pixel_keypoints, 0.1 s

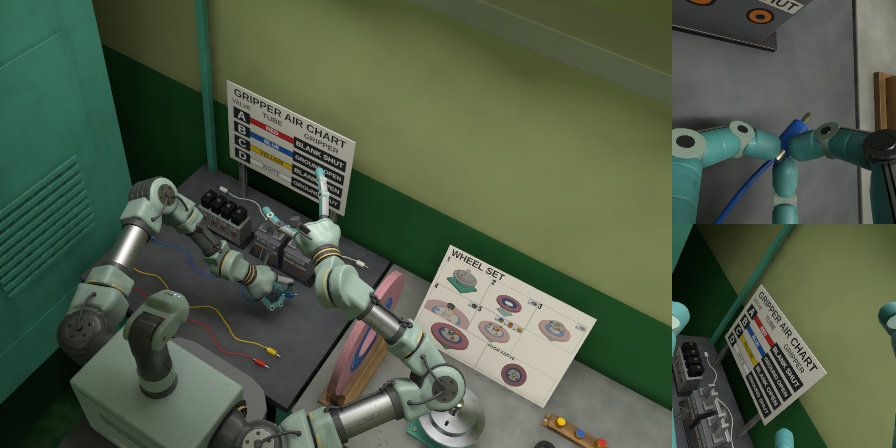R -68 -46 1394, -31 -71 64, 95 -26 16, 142, tips 0 -82 147, 71 41 147, -71 41 147. L -145 204 1870, 61 42 68, 79 -44 -43, 9, tips 0 12 132, 11 -5 132, -11 -6 133. Base. Camera 1637, 9 -63 -77

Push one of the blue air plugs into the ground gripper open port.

R484527500 L417586496447594505442599502t500500500i492501495m508501495 B500500500
